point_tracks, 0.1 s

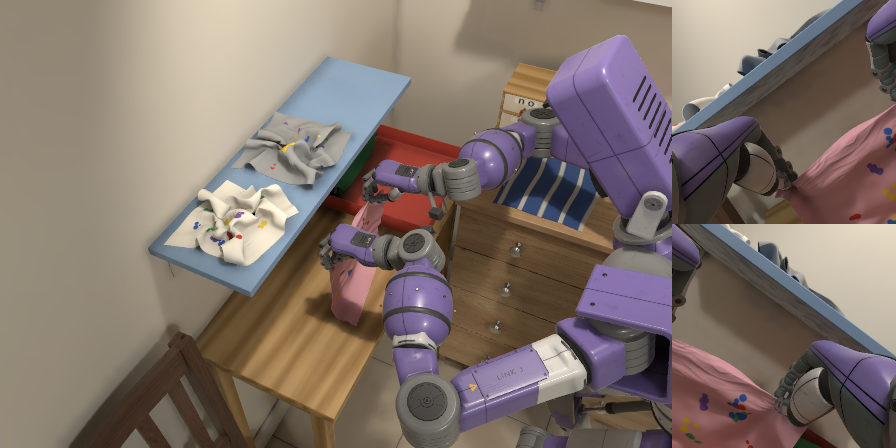R 80 -56 1365, -41 43 80, -79 -61 -7, 0, tips 16 45 122, 21 57 125, 4 54 124, -12 52 122. L -3 66 1258, -40 44 80, 79 60 7, 0, tips 12 -44 124, 23 -46 124, 4 -55 127, -13 -47 121. Base. Camera 1168, -4 -68 -73
0: (398.0, 170.0, 1.269)
1: (374.8, 200.2, 1.366)
2: (367.7, 194.6, 1.364)
3: (0.016, 0.045, 0.122)
4: (0.021, 0.057, 0.125)
5: (0.004, 0.054, 0.124)
6: (-0.012, 0.052, 0.122)
10: (359.5, 230.0, 1.162)
11: (337.7, 258.3, 1.259)
12: (329.8, 252.4, 1.258)
13: (0.012, -0.044, 0.124)
14: (0.023, -0.046, 0.124)
15: (0.004, -0.055, 0.127)
16: (-0.013, -0.047, 0.121)
base: (0.000, 0.000, 0.000)

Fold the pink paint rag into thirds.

0: (390.4, 173.7, 1.288)
1: (367.8, 203.2, 1.384)
2: (360.8, 197.7, 1.383)
3: (0.017, 0.060, 0.115)
4: (0.020, 0.044, 0.120)
5: (0.005, 0.051, 0.122)
10: (351.6, 233.2, 1.181)
11: (330.7, 260.7, 1.278)
12: (322.9, 254.9, 1.277)
13: (0.018, -0.067, 0.114)
14: (0.019, -0.035, 0.119)
15: (0.005, -0.044, 0.122)
